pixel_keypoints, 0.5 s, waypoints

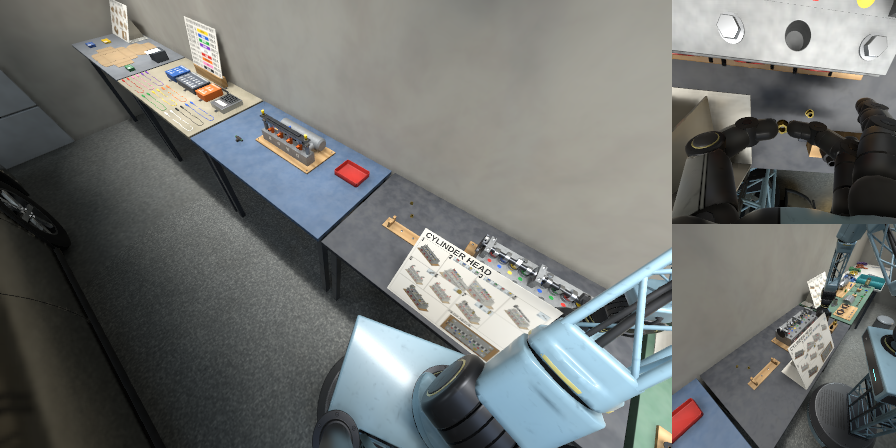R 689 359 787, 1 57 82, 78 50 -36, 9, tips 0 -19 157, 30 101 174, 0 14 160, -30 101 174. Base. Camera 939, 0 -57 -82

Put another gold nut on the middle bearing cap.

R784624324738639345746645349t500504498i500494502m500492496r500494502 B500500500
